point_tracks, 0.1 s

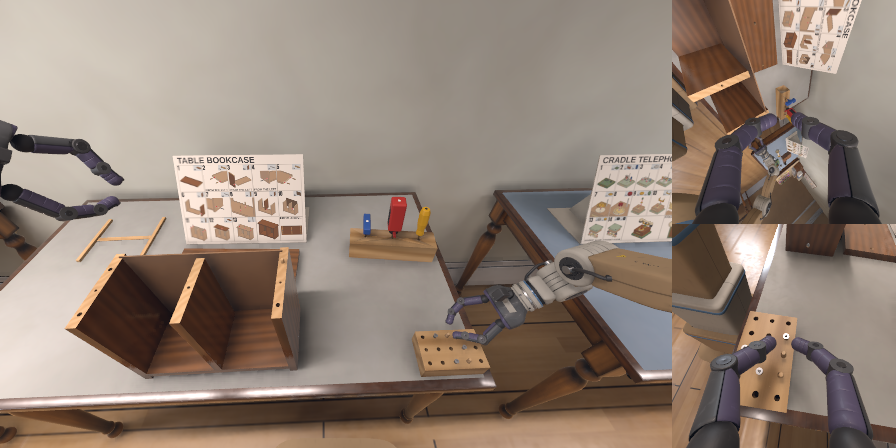R 278 240 617, -76 54 36, -16 -69 70, 17, tips 0 -17 146, 0 16 146. L -328 -50 382, 42 17 89, 0 -98 19, 16, tips 0 16 146, 0 -16 146. Base. Head 0 44. Camera 701, 0 -72 -70
0: (505.4, 303.7, 0.574)
1: (458.2, 333.7, 0.604)
2: (450.6, 318.3, 0.630)
3: (0.000, -0.017, 0.146)
4: (0.000, 0.016, 0.146)
10: (-29.2, 155.4, 0.275)
11: (109.9, 176.8, 0.385)
12: (105.9, 200.7, 0.378)
13: (0.000, 0.016, 0.146)
14: (0.000, -0.016, 0.146)
base: (0.000, 0.000, 0.000)
head: (0.000, 0.767)

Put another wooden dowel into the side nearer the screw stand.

0: (503.4, 306.7, 0.583)
1: (457.4, 336.6, 0.612)
2: (449.8, 321.3, 0.639)
3: (0.000, -0.018, 0.146)
4: (0.000, 0.017, 0.146)
10: (-29.1, 155.5, 0.275)
11: (109.9, 176.8, 0.385)
12: (105.8, 200.8, 0.378)
